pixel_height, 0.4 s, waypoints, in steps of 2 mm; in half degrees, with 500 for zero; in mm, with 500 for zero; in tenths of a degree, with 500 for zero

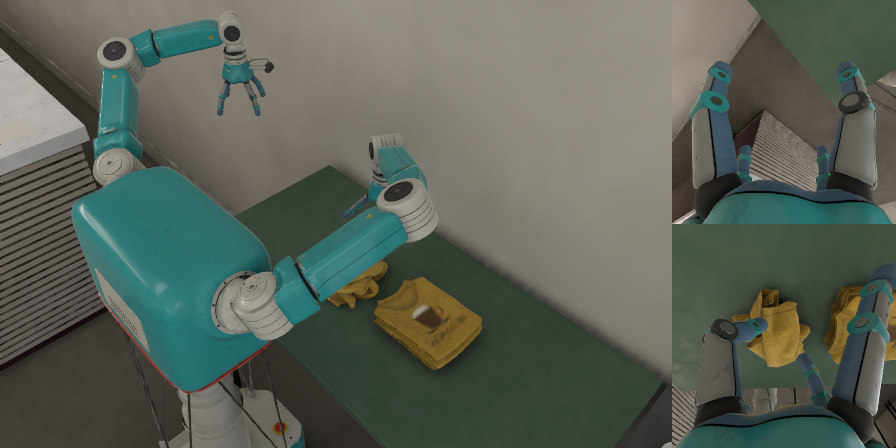R 112 950 1079, 1 100 0, -10 0 -100, 50, tips 0 -32 123, 95 0 110, 0 32 123, -95 0 110. L -272 796 1405, 0 100 0, 69 0 -73, 126, tips 0 73 123, 73 0 123, 0 -73 123, -73 0 123. Base. Camera 1929, -1 67 74, 100 1 0

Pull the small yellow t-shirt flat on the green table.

R388223475500453500499t500500500i502500498m500500500r498500498 L241101566 B500500500
